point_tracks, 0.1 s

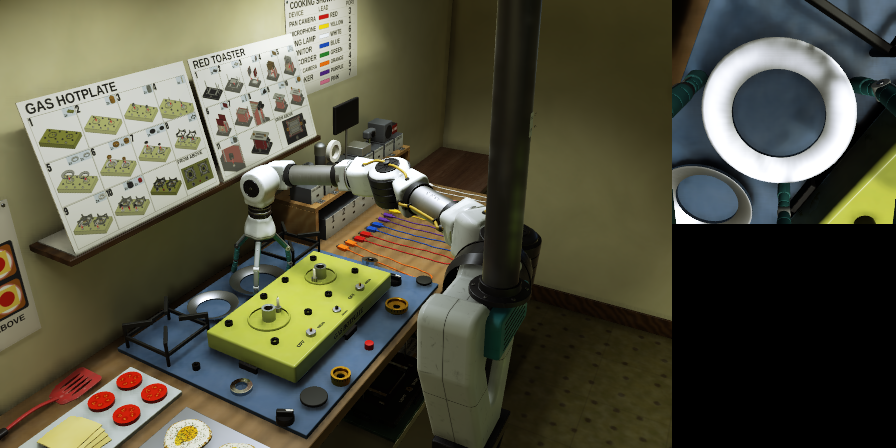R -207 154 1703, -4 88 47, 85 28 -44, 157, tips 0 -94 200, 69 40 199, -70 40 199. Base. Camera 914, -1 -90 -44
0: (259.2, 241.1, 1.647)
1: (234.7, 269.0, 1.742)
2: (286.2, 289.3, 1.664)
3: (0.000, -0.094, 0.200)
4: (0.069, 0.040, 0.199)
5: (-0.070, 0.040, 0.199)
base: (0.000, 0.000, 0.000)

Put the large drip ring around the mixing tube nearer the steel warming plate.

0: (259.2, 241.1, 1.647)
1: (237.1, 269.9, 1.739)
2: (283.5, 288.3, 1.668)
3: (0.000, -0.088, 0.201)
4: (0.061, 0.036, 0.201)
5: (-0.063, 0.036, 0.201)
